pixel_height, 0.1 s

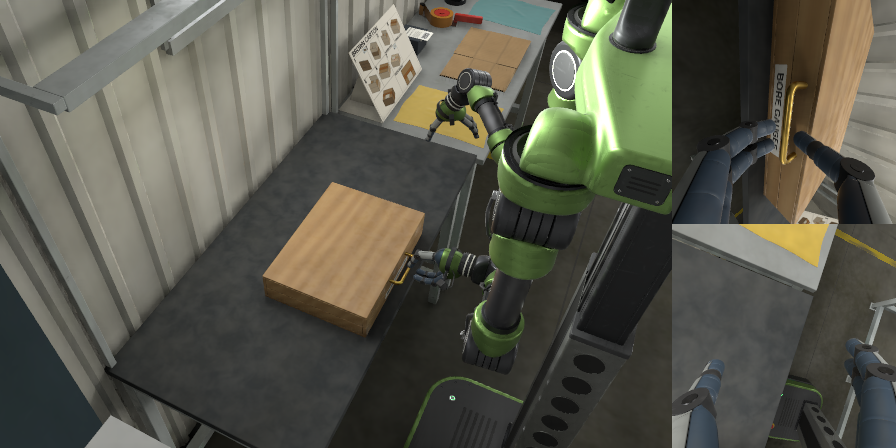R 368 1186 1518, 20 96 21, 98 -19 -5, 126, tips 0 -75 146, 12 74 146, -12 74 146. L 217 1271 1035, -68 65 34, -58 -76 29, 19, tips 0 19 146, 12 -17 146, -12 -17 146. Base. Camera 1357, 0 73 69, 100 0 0

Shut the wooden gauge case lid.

R451134171t500500500i500500500m500500500 L417268093500500500526t500516500i500483500m500483500 B500500500
